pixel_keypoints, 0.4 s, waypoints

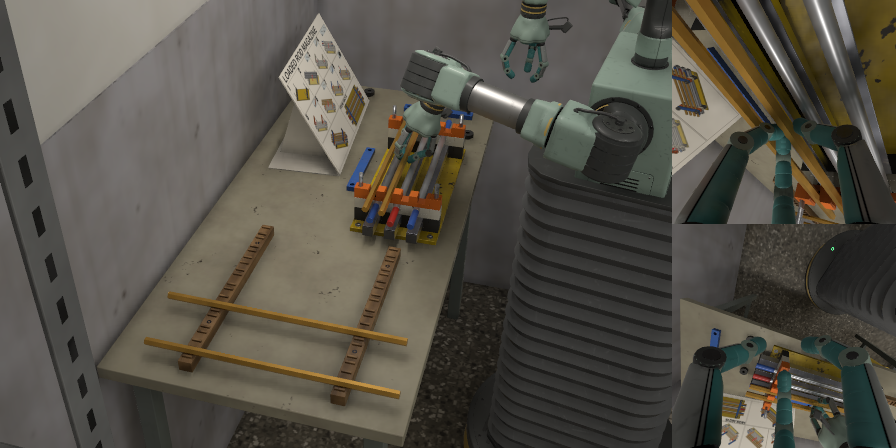R 469 -377 2033, 0 81 59, -43 53 -73, 46, tips 0 -31 147, 27 15 147, -27 16 147. L 165 -171 2002, -38 68 62, 88 48 1, 5, tips 0 20 146, 4 -4 146, -6 -4 146. Base. Camera 1119, 0 -81 -58

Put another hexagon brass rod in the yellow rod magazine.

R692204500689264501682282498t500501500i500499500m501499500 L587337500575400500557386500t500472483i468521468m532519469 B500500500
